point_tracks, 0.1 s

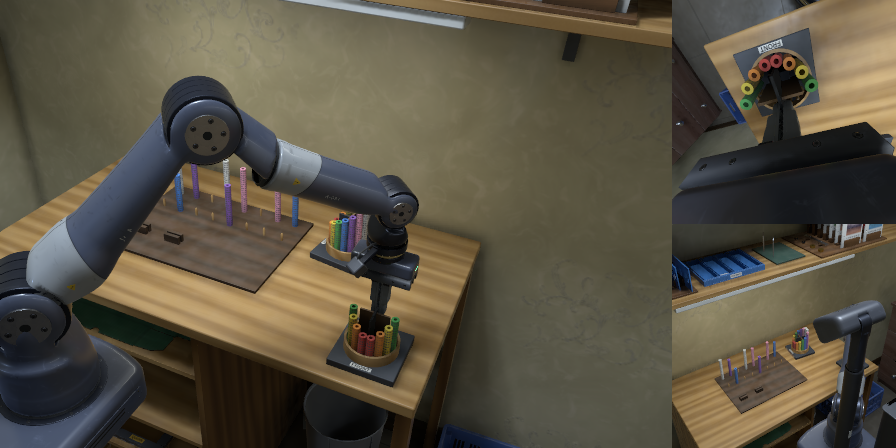R 79 150 1105, -5 83 55, -92 -26 30, 3. Base. Camera 831, 5 -83 -55
0: (384.7, 252.2, 1.039)
1: (384.1, 307.2, 1.102)
2: (372.3, 303.5, 1.108)
base: (0.000, 0.000, 0.000)

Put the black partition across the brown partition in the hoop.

0: (384.6, 253.0, 1.041)
1: (383.2, 307.7, 1.104)
2: (372.9, 304.4, 1.110)
